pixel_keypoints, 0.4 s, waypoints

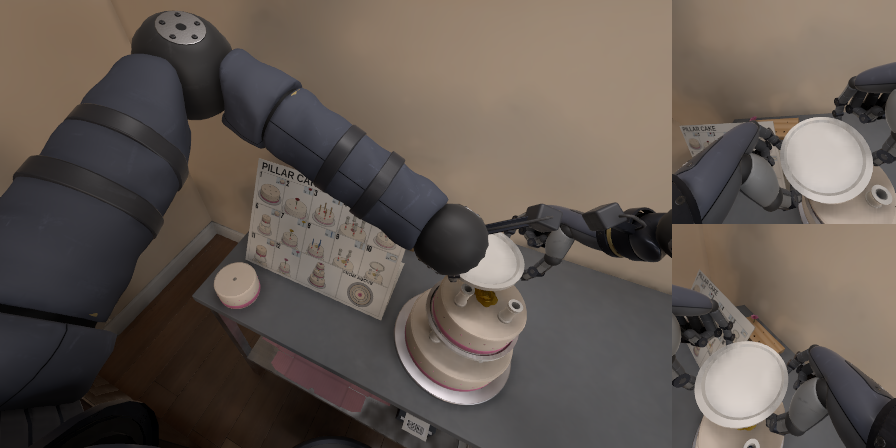R 308 50 523, -33 62 71, -3 -76 65, 43, tips 13 7 124, 14 85 125, 6 44 70, -10 41 62, -21 39 57. L 189 52 520, 32 61 72, 3 76 -65, 42, tips 13 -7 124, 14 -86 125, 6 -44 70, -10 -41 62, -21 -40 56. Base. Head 15 49. Camera 745, 0 -66 -75

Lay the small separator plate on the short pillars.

R760506483701590492687554473t504503500i501498500m500500502r500499501l501500501 L629518467636603477624558472t504499500i502504500m500500501r500501501l501500500 B500500500 E498500
